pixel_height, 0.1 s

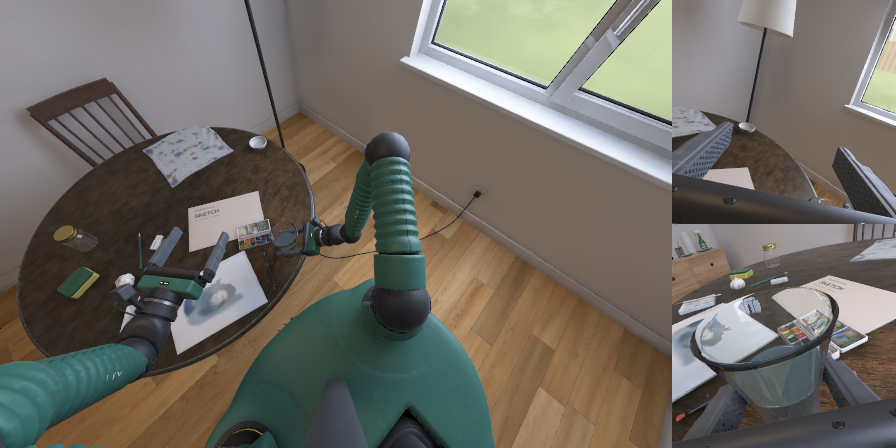R -193 775 352, -93 38 3, 3 -1 100, 72. L -327 503 248, 12 12 99, 99 -2 -11, 110. Base. Head -43 61. Camera 789, 0 87 49, 100 0 0

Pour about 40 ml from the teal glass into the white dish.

R282242015500500500494 L199235285500500500500
